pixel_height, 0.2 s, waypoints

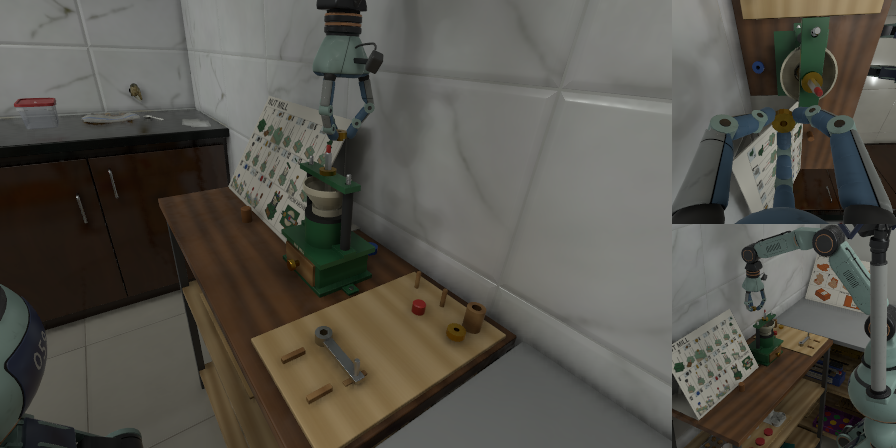R 10 128 625, 0 100 0, -100 0 -3, 22, tips 0 -20 146, 17 10 147, -15 9 146. Base. Camera 394, 2 45 89, 100 -4 0

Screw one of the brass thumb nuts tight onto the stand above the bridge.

R314132256501497501485t500514494i484489491m515492492 B500500500
